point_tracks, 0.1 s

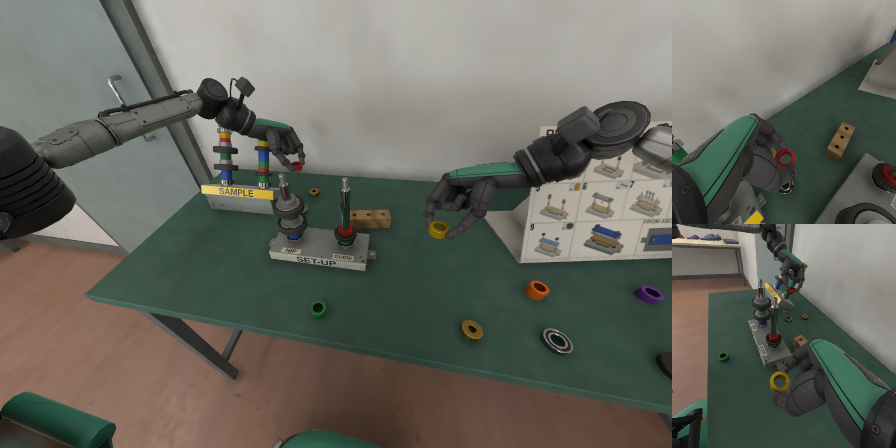R 183 3 393, -37 85 37, -60 -52 60, 15, tips 15 25 124, 15 66 125, 6 46 63, -10 42 56, -22 42 51. L -104 -159 586, 45 81 37, -55 58 -60, 14, tips 16 -27 124, 15 -67 125, 7 -45 63, -11 -43 56, -22 -42 51. Base. Head 13 33. Camera 445, -4 -74 -67
0: (480.9, 159.0, 0.349)
1: (448.5, 230.1, 0.382)
2: (430.7, 219.5, 0.404)
3: (0.015, 0.025, 0.124)
4: (0.015, 0.066, 0.125)
5: (0.006, 0.046, 0.063)
6: (-0.010, 0.042, 0.056)
7: (-0.022, 0.042, 0.051)
10: (269.5, 116.9, 0.541)
11: (290.7, 165.0, 0.576)
12: (299.3, 159.6, 0.596)
13: (0.016, -0.027, 0.124)
14: (0.015, -0.067, 0.125)
15: (0.007, -0.045, 0.063)
16: (-0.011, -0.043, 0.056)
17: (-0.022, -0.042, 0.051)
base: (0.000, 0.000, 0.000)
head: (0.231, 0.578)

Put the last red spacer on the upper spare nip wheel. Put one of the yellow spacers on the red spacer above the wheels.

0: (481.1, 159.1, 0.349)
1: (444.7, 227.8, 0.387)
2: (434.5, 221.7, 0.399)
3: (0.016, 0.042, 0.120)
4: (0.017, 0.051, 0.120)
5: (0.006, 0.045, 0.063)
6: (-0.010, 0.043, 0.056)
7: (-0.022, 0.042, 0.050)
10: (265.1, 112.7, 0.516)
11: (288.3, 162.6, 0.553)
12: (294.0, 159.4, 0.564)
13: (0.017, -0.042, 0.119)
14: (0.018, -0.053, 0.121)
15: (0.007, -0.044, 0.063)
16: (-0.011, -0.043, 0.055)
17: (-0.022, -0.041, 0.051)
